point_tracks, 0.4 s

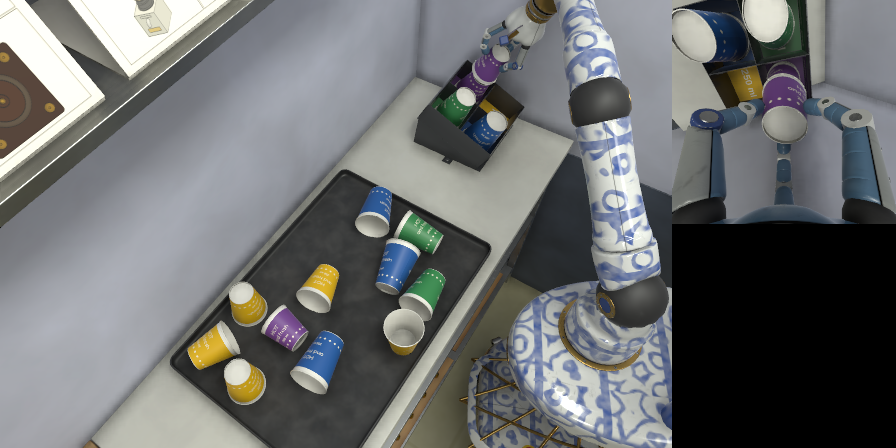R 393 -405 1280, -25 32 91, -20 -94 27, 51, tips 0 -33 146, 29 16 146, -29 17 146. Base. Camera 1111, -7 -56 -83
0: (528.0, 21.1, 1.170)
1: (503.1, 67.0, 1.270)
2: (494.6, 41.9, 1.290)
3: (0.000, -0.033, 0.146)
4: (0.029, 0.016, 0.146)
5: (-0.029, 0.017, 0.146)
base: (0.000, 0.000, 0.000)

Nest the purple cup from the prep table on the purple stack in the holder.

0: (525.2, 23.4, 1.178)
1: (499.8, 66.2, 1.280)
2: (493.2, 46.5, 1.295)
3: (0.000, -0.030, 0.145)
4: (0.025, 0.013, 0.145)
5: (-0.025, 0.014, 0.145)
